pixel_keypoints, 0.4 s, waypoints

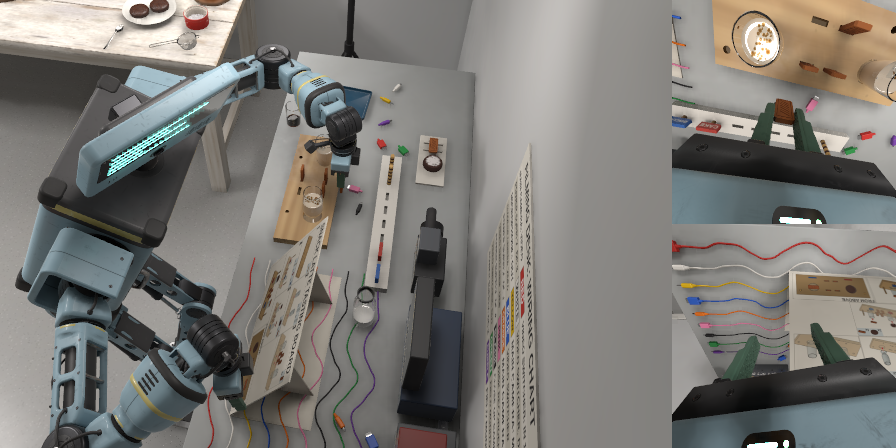R -194 327 1315, 11 59 80, -11 -80 60, 72. L 16 -123 1772, -2 59 81, 14 -80 59, 26. Base. Camera 1492, 2 -59 -80

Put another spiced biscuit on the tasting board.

R389703500404773500403709500 L471372527472409524470425527 B500500500
